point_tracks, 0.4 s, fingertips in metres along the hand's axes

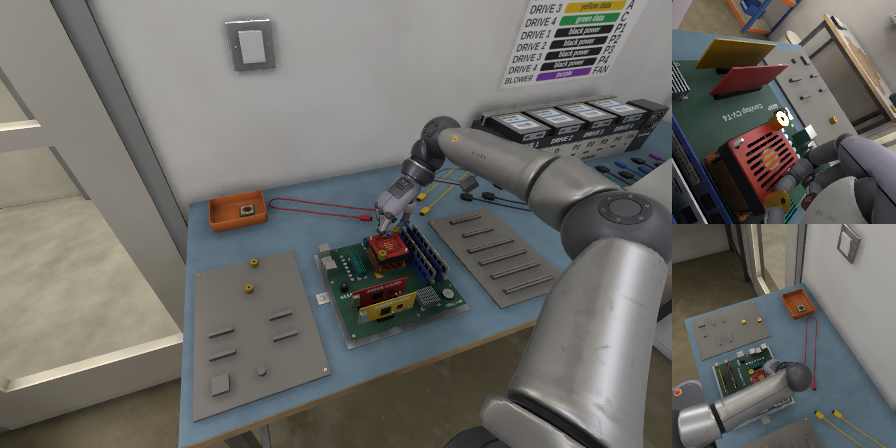R 113 19 604, 2 74 67, -85 37 -38, 4, tips 14 27 90, 16 49 92, 5 38 53, -8 36 47. Base. Head -30 42. Camera 475, 0 -74 -67
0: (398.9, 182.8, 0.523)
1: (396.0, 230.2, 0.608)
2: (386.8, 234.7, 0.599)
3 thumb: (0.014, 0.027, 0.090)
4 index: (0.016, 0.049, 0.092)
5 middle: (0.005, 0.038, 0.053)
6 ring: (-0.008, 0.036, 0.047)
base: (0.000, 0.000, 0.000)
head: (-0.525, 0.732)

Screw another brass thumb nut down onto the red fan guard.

0: (401.0, 182.2, 0.525)
1: (397.5, 232.7, 0.603)
2: (387.5, 231.4, 0.606)
3 thumb: (0.017, 0.036, 0.086)
4 index: (0.017, 0.039, 0.086)
6 ring: (-0.008, 0.037, 0.046)
base: (0.000, 0.000, -0.001)
head: (-0.527, 0.732)
